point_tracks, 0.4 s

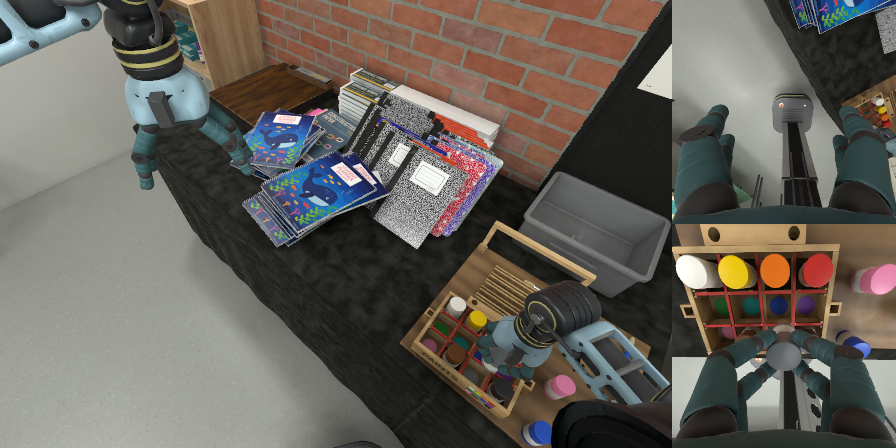R 320 258 622, 1 63 78, 75 51 -42, 13, tips 19 -15 129, 19 15 129, -19 14 129, -19 -14 129. L -192 -82 443, 0 63 77, 98 -17 14, 112, tips 19 66 131, 19 -66 131, -19 -66 131, -19 66 131. Base. Camera 779, 0 -63 -78
0: (527.2, 333.3, 0.529)
1: (490.8, 349.5, 0.629)
2: (507.3, 361.2, 0.615)
3: (0.019, -0.015, 0.129)
4: (0.019, 0.015, 0.129)
5: (-0.019, 0.014, 0.129)
6: (-0.019, -0.014, 0.129)
10: (160.6, 79.2, 0.350)
11: (245.2, 157.4, 0.452)
12: (146.9, 170.8, 0.434)
13: (0.019, 0.066, 0.131)
14: (0.019, -0.066, 0.131)
15: (-0.019, -0.066, 0.131)
16: (-0.019, 0.066, 0.131)
base: (0.000, 0.000, 0.000)

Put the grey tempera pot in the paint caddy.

0: (512.5, 342.4, 0.534)
1: (481.3, 359.4, 0.632)
2: (491.1, 366.6, 0.623)
3: (0.019, -0.004, 0.125)
4: (0.019, -0.003, 0.121)
5: (-0.019, -0.004, 0.121)
6: (-0.019, 0.006, 0.120)
10: (160.4, 79.2, 0.350)
11: (245.2, 157.4, 0.452)
12: (146.9, 170.8, 0.434)
base: (0.000, 0.000, 0.001)
